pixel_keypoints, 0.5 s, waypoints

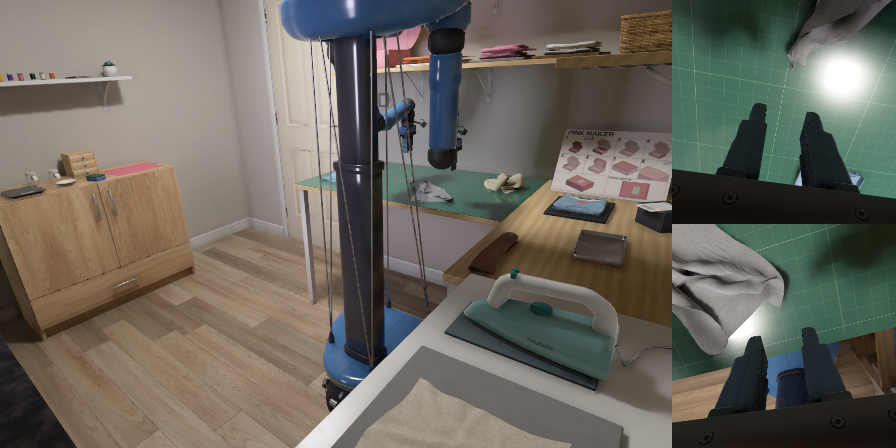R 486 -247 1706, 12 90 43, 70 23 -67, 32. L 378 -392 2090, 8 92 38, -65 34 -68, 32. Base. Camera 1380, -6 -93 -36

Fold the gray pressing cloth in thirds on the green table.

R612376503608415505617418500 L571358472567394479576392468 B500500500
